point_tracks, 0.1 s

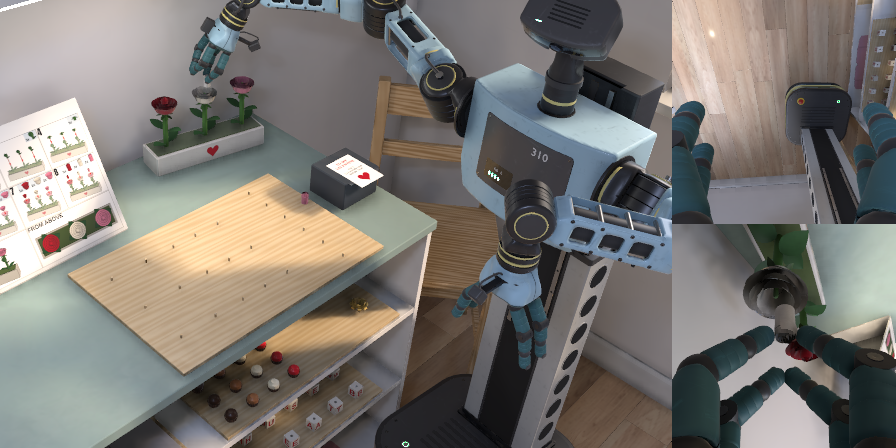R -313 -355 2039, -55 73 41, 26 61 -75, 15, tips 19 -14 131, 19 17 131, -19 7 131, -19 -7 131. L 243 157 1315, -8 79 61, -66 -50 57, 112, tips 19 66 131, 19 -66 131, -19 -66 131, -19 66 131. Base. Camera 2012, 8 -79 -61
0: (226.0, 27.7, 1.990)
1: (199.1, 66.5, 2.052)
2: (201.3, 73.8, 2.026)
3: (0.019, -0.014, 0.131)
4: (0.019, 0.017, 0.131)
5: (-0.019, 0.007, 0.131)
6: (-0.019, -0.007, 0.131)
10: (513.7, 267.3, 1.242)
11: (465.0, 304.1, 1.352)
12: (532.1, 354.0, 1.278)
13: (0.019, 0.066, 0.131)
14: (0.019, -0.066, 0.131)
15: (-0.019, -0.066, 0.131)
16: (-0.019, 0.066, 0.131)
base: (0.000, 0.000, 0.000)

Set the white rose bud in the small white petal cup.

0: (222.9, 30.9, 2.000)
1: (196.5, 69.9, 2.059)
2: (197.3, 74.2, 2.044)
3: (0.019, -0.013, 0.130)
4: (0.019, 0.014, 0.130)
5: (-0.019, 0.006, 0.130)
6: (-0.019, -0.005, 0.130)
10: (513.8, 267.4, 1.242)
11: (465.2, 304.1, 1.352)
12: (532.3, 354.0, 1.278)
